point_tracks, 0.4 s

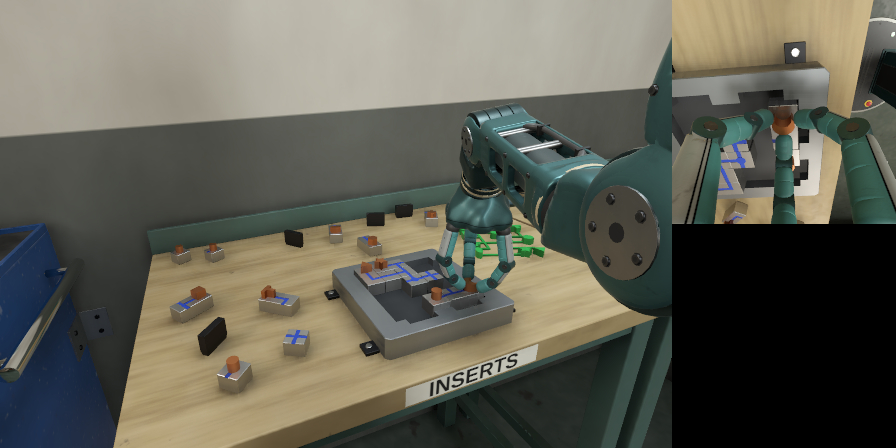R 211 87 593, 2 94 35, -24 34 -91, 22, tips 0 -21 152, 18 10 152, -15 8 151. Base. Camera 366, -5 -93 -36
0: (477.5, 205.4, 0.551)
1: (467.6, 271.7, 0.612)
2: (469.8, 284.5, 0.574)
3: (0.000, -0.021, 0.152)
4: (0.018, 0.010, 0.152)
5: (-0.015, 0.008, 0.151)
base: (0.000, 0.000, 0.000)

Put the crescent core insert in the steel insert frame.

0: (473.4, 192.3, 0.541)
1: (463.6, 260.2, 0.605)
2: (465.9, 274.2, 0.561)
3: (0.000, -0.025, 0.153)
4: (0.022, 0.012, 0.153)
5: (-0.021, 0.012, 0.152)
